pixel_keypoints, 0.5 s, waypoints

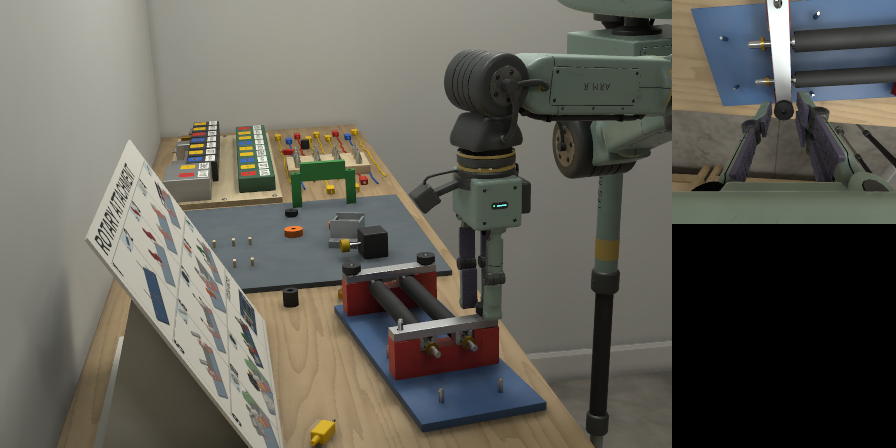R 171 84 1061, 4 96 29, -20 -27 94, 31. Base. Camera 483, -5 -96 -29

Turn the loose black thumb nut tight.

R648456501669609517625606484
